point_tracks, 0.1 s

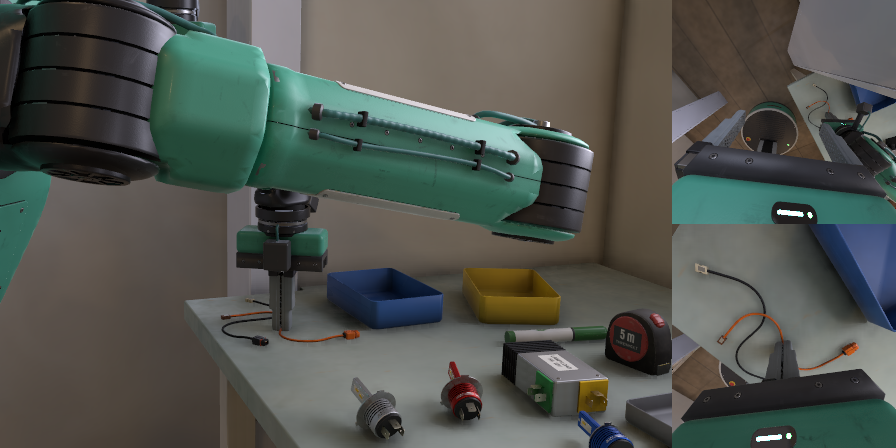R -70 126 1090, -2 98 19, 99 4 -13, 1. L -226 -157 1163, -2 98 19, 96 7 -27, 110. Camera 345, 2 -98 -19
0: (281.7, 229.2, 1.066)
1: (273.3, 318.7, 1.091)
2: (289.0, 319.7, 1.088)
10: (171.6, 21.6, 1.140)
11: (215.8, 111.9, 1.145)
12: (131.1, 108.3, 1.180)

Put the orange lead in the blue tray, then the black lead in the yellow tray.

0: (282.6, 232.3, 1.067)
1: (274.9, 321.7, 1.091)
2: (289.9, 322.6, 1.089)
10: (172.3, 21.6, 1.140)
11: (216.4, 111.9, 1.145)
12: (131.7, 108.2, 1.180)
